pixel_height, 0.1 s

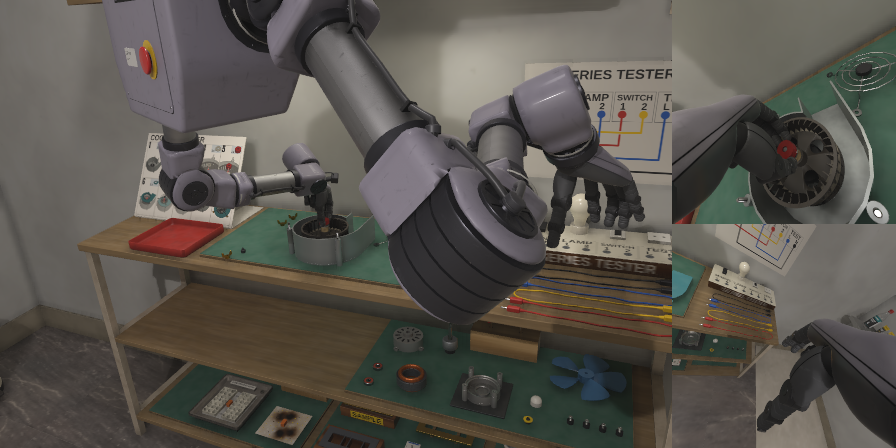R 323 333 722, 0 100 0, 82 0 57, 96, tips 15 -12 123, 26 105 124, 5 106 125, -16 106 122, -40 102 103. L -75 562 1395, 2 100 -1, -22 0 -98, 24, tips 15 -27 123, 22 -66 124, 5 -67 124, -12 -43 56, -28 -41 51. Base. Camera 667, -3 38 92, 100 8 0

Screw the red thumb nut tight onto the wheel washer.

R578227335t500500500i500500500m500500500r500500500l500500500 L324218105500444501499t500499501i500500500m500501500r500501500l500500500 B500500500
